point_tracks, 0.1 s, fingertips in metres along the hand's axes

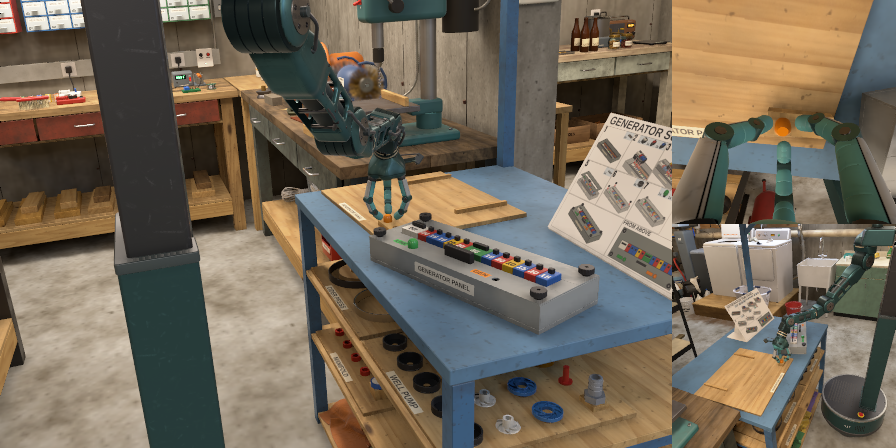R 128 -29 1614, 6 94 34, -7 34 -94, 31, tips 0 -24 152, 21 12 152, -21 12 152. Base. Camera 576, -6 -94 -34
0: (385.4, 163.7, 1.573)
1: (387.2, 207.8, 1.638)
2: (387.2, 214.6, 1.590)
3 thumb: (0.000, -0.024, 0.152)
4 index: (0.021, 0.012, 0.152)
5 middle: (-0.021, 0.012, 0.152)
base: (0.000, 0.000, 0.000)

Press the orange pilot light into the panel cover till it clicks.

0: (385.3, 166.2, 1.575)
1: (387.2, 210.1, 1.640)
2: (387.3, 217.0, 1.592)
4 index: (0.021, 0.012, 0.153)
5 middle: (-0.020, 0.012, 0.152)
